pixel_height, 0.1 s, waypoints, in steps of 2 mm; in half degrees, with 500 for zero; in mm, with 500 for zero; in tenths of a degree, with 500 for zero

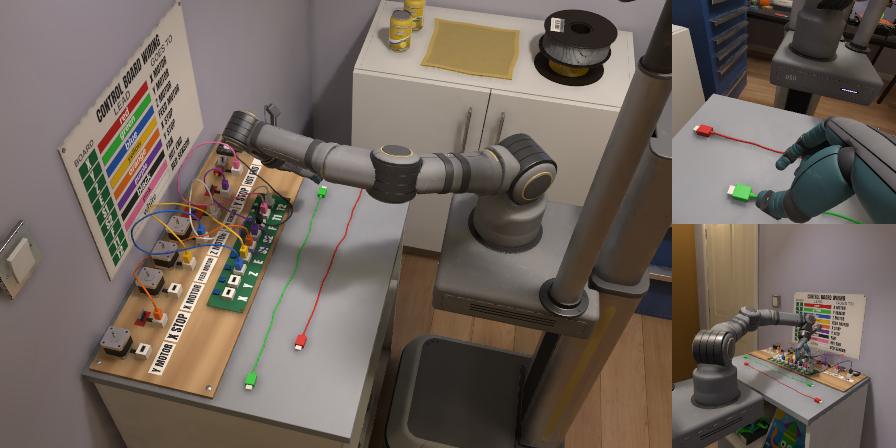R -54 1001 1064, 13 84 52, 88 14 -45, 15, tips 13 20 104, 13 59 105, 5 37 62. Base. Camera 1960, 0 74 68, 100 0 0

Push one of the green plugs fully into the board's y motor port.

R313179467508487488501t500500500i499501500m500500500 B500499500
